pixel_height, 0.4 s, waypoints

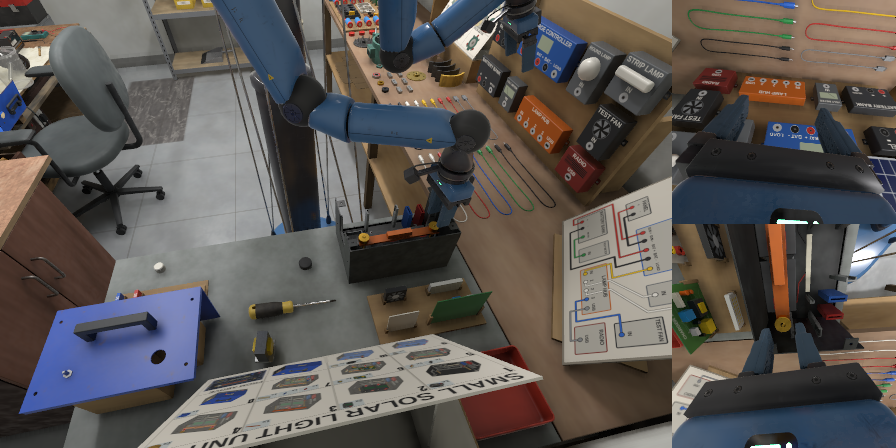R 230 567 503, 0 100 0, -30 0 95, 33. L 510 411 952, 37 93 3, -9 0 100, 94. Base. Camera 726, -1 76 64, 100 1 0

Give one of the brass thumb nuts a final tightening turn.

R434225125499499500500 B500500500
